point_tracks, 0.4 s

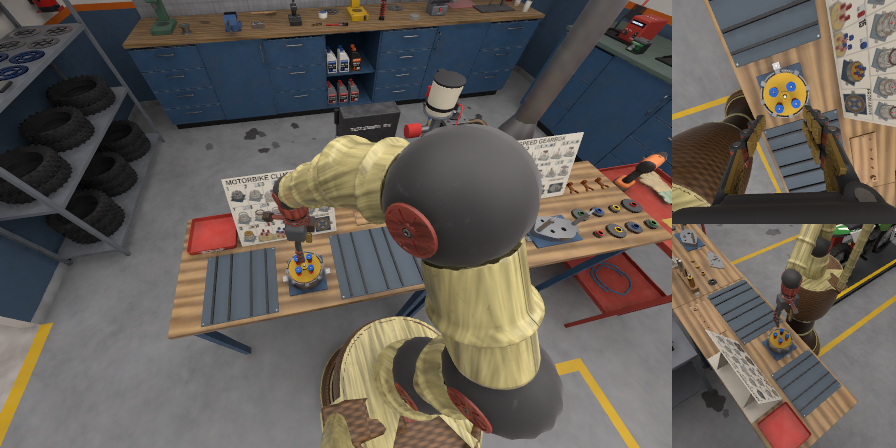R -106 78 789, -1 55 84, 7 -83 55, 61. Base. Camera 926, 0 -56 -83
0: (298.1, 227.4, 0.688)
1: (300.6, 258.6, 0.766)
2: (304.1, 236.4, 0.811)
base: (0.000, 0.000, 0.000)

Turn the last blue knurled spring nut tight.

0: (293.6, 228.2, 0.648)
1: (295.3, 269.6, 0.710)
2: (301.9, 230.7, 0.785)
